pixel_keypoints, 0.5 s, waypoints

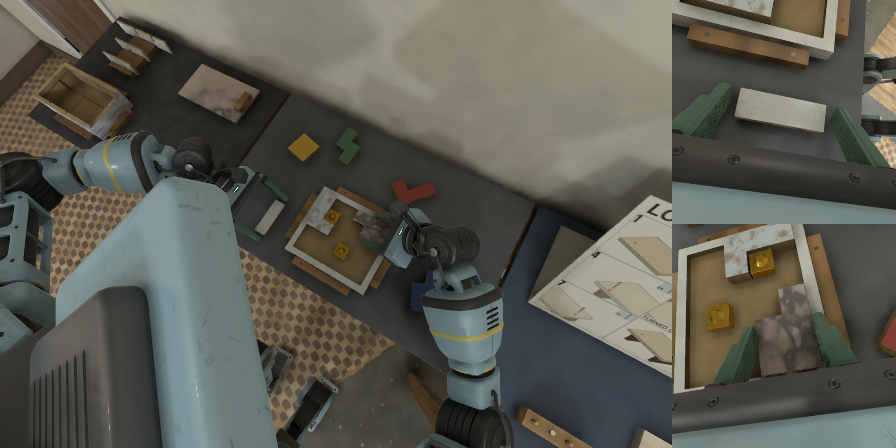R 84 13 737, -55 -13 83, 51 -83 21, 58. L -160 -19 788, 64 56 52, -54 82 -21, 105. Base. Camera 746, -10 -30 -95

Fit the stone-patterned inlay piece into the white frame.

R576521501526533499546482504 L392441498420512503444462495
